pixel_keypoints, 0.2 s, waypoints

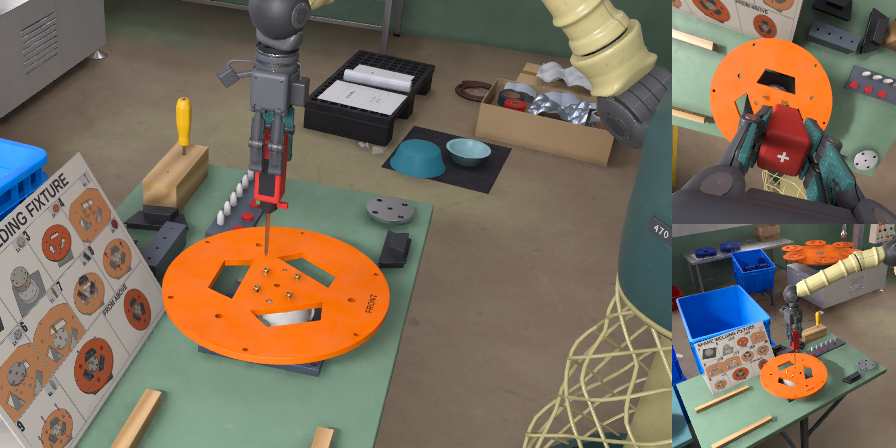R -100 -107 1348, -9 86 51, 21 -48 85, 42. Base. Camera 911, 9 -86 -51

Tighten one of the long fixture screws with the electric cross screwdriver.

R441297501431415504440394497 B500500500
